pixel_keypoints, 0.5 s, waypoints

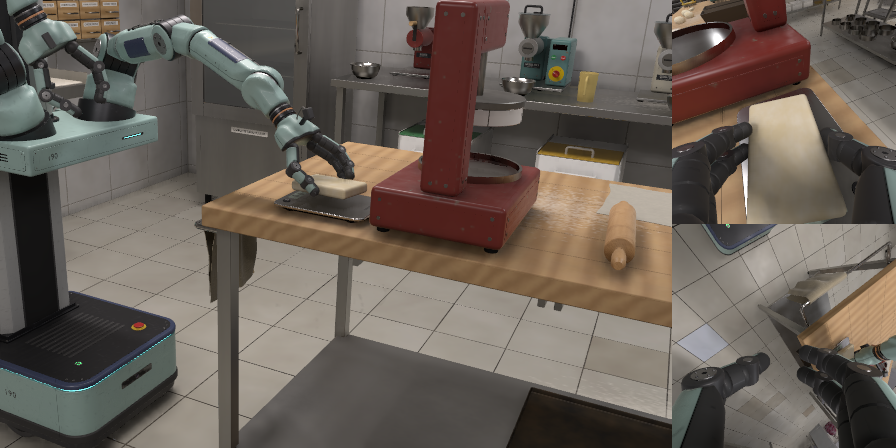R -528 -259 1506, 45 81 37, 77 -56 31, 36, tips 0 -30 176, 15 28 178, -15 28 178. L -15 -98 1622, 57 80 -20, -67 30 -68, 87, tips 0 57 177, 15 -50 178, -15 -55 178. Camera 1384, 5 -94 -33

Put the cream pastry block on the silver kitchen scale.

R217239500240325501261307500t500500500i500500500m500500500 L466387497482456500509439494t500489500i500502500m500514499
